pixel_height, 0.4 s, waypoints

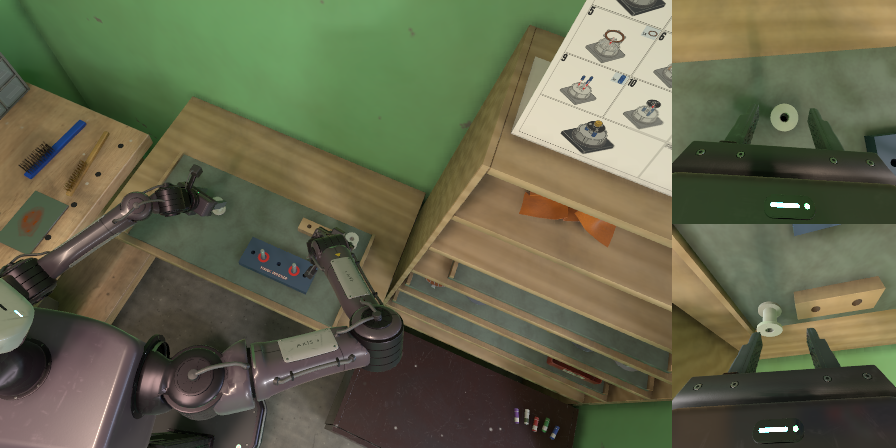R 107 1183 482, 28 83 48, -86 0 51, 56. L -272 1186 608, 32 81 49, 83 0 -56, 62. Base. Camera 1282, 7 91 41, 100 -8 0

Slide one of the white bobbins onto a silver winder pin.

R352234094500507500500 L212196096 B500500500
